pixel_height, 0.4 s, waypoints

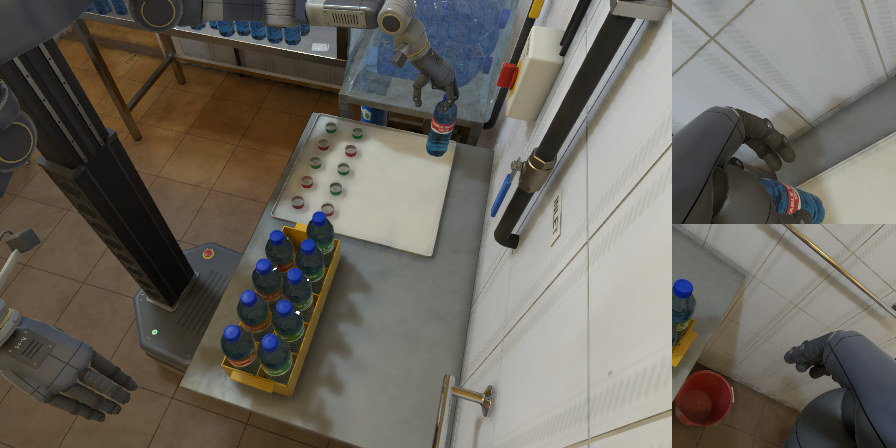R -346 637 182, 0 100 0, 92 0 -40, 96, tips 15 -12 123, 21 106 124, 4 106 125, -13 107 122, -28 104 102. L 229 747 861, -1 100 -1, -97 -1 26, 43, tips 15 -18 125, 24 -75 126, 7 -76 125, -10 -40 66, -21 -39 59. Base. Camera 995, -1 83 56, 100 1 0

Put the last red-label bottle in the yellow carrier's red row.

R092371358 L451086239500481499501t500500500i500499500m500500500r500500500l500500500 B500500500
